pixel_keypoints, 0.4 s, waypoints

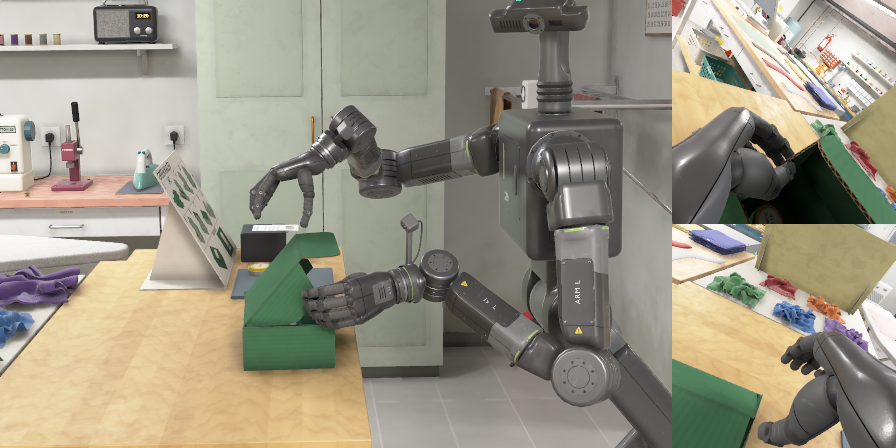R -104 -15 2019, -18 98 -12, -98 -19 -6, 74, tips 15 2 124, 21 91 125, 4 91 125, -13 92 121, -27 90 109. L -41 120 1809, -94 14 32, 29 -17 94, 0, tips 16 -44 122, 21 -58 125, 4 -59 125, -13 -55 121, -28 -56 109. Base. Camera 581, -1 -98 -19

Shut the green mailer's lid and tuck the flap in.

R433401446473487462426505464t500500500i500500500m500500500r500500500l499503499 L541593500477603501472608499t506484492i499509497m499504498r500500500l500500500 B500500500
